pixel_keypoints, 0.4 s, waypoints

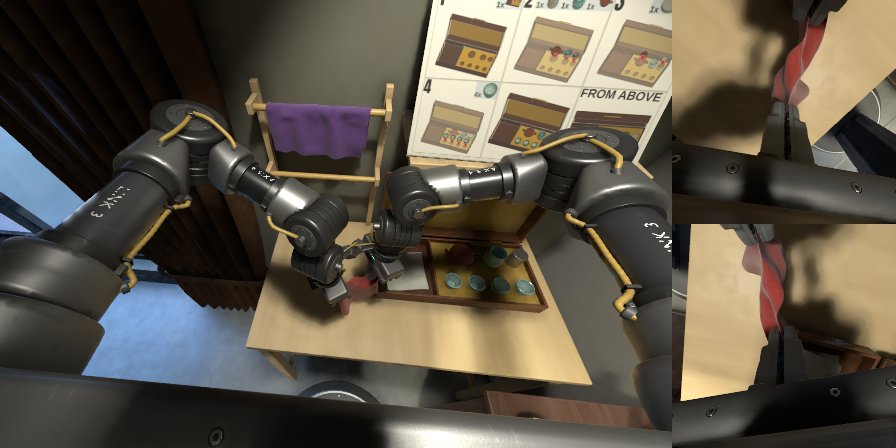R 91 130 650, -13 58 80, -40 -77 49, 3. L 3 160 625, 17 47 86, 40 77 -50, 3. Base. Head 5 52. Camera 758, 0 -62 -78

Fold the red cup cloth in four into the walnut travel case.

R570551492557590494553573502 L511571522521601511517584518 B500500500 E496497
